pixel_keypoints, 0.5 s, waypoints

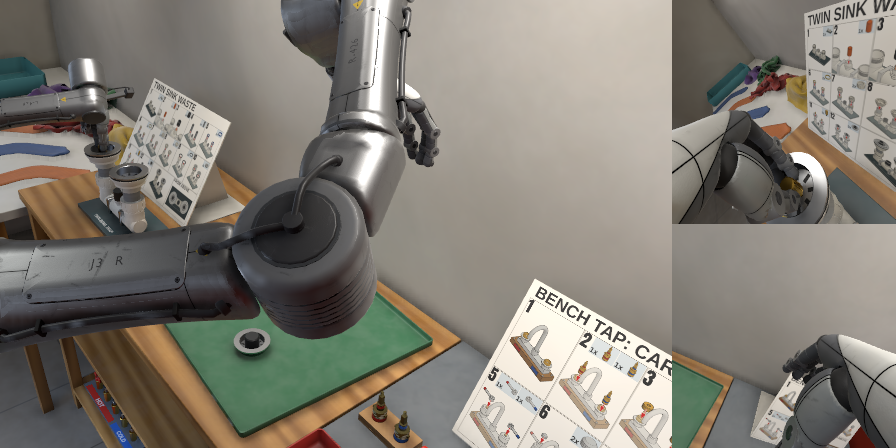R 62 -90 844, -5 86 51, 88 -20 42, 104, tips 9 -10 133, 25 112 135, 7 113 135, -11 113 131. L -596 -205 1549, -5 85 52, 44 48 -76, 12, tips 16 -34 135, 26 -61 136, 7 -64 136, -11 -44 71. Base. Camera 843, 5 -86 -51

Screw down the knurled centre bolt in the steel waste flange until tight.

R551276500504413500580392500 L260311501265381503269376498t501485496i498507497m499508497r500500495 B500500500
